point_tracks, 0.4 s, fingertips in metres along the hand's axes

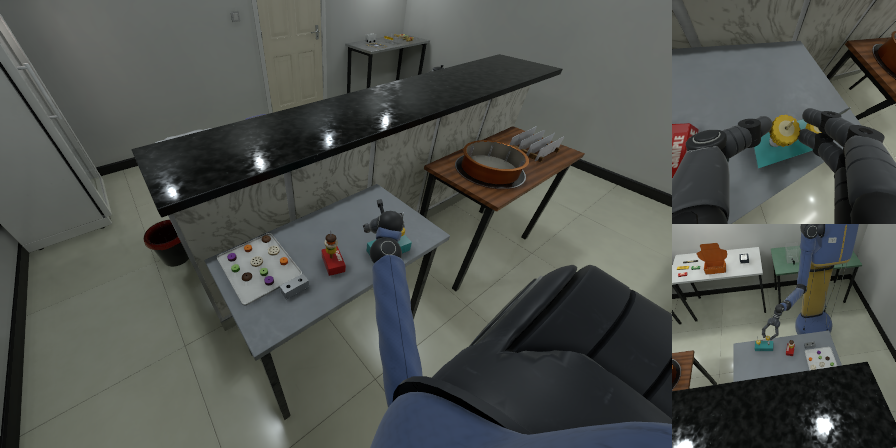R 178 2 1162, 6 1 100, 97 -22 -6, 37, tips 0 -27 175, 15 33 178, -15 30 177. Base. Head -38 42. Camera 956, 0 -74 -67
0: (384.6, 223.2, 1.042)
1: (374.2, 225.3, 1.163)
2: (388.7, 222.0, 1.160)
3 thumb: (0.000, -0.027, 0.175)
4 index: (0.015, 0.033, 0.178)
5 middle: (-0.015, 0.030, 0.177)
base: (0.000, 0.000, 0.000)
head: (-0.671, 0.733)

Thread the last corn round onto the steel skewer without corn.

0: (383.2, 233.7, 1.075)
1: (375.1, 234.2, 1.196)
2: (385.6, 231.9, 1.194)
3 thumb: (0.000, -0.025, 0.175)
4 index: (0.015, 0.034, 0.178)
5 middle: (-0.015, 0.026, 0.177)
